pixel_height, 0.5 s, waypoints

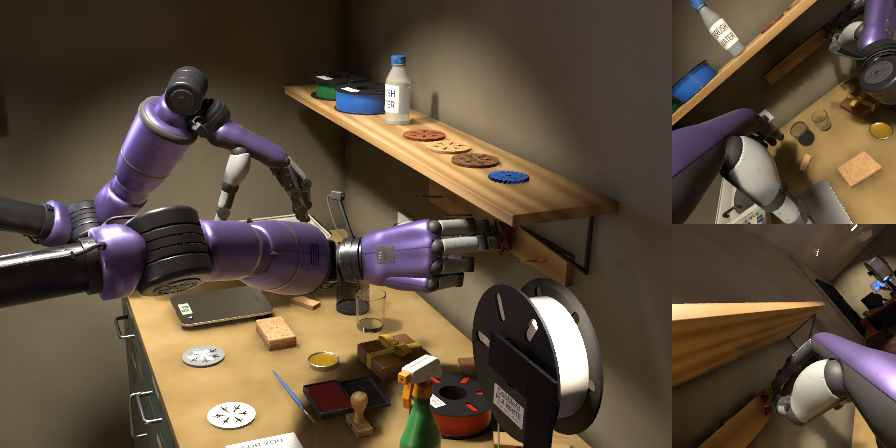R 290 576 1573, 93 8 35, 35 -39 -85, 13, tips 26 57 217, 42 93 219, 11 99 219, -17 75 98, -39 73 89. L -171 634 1859, 0 100 0, -94 0 -35, 168, tips 26 18 216, 37 -182 218, 7 -183 219, -22 -184 213, -49 -181 180. Camera 873, 0 33 94, 100 0 0

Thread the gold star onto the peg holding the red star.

R489236295500500500487t501508498i499496499m500496499r500500500l501500500 L260217240500500500500i500500500m500500500
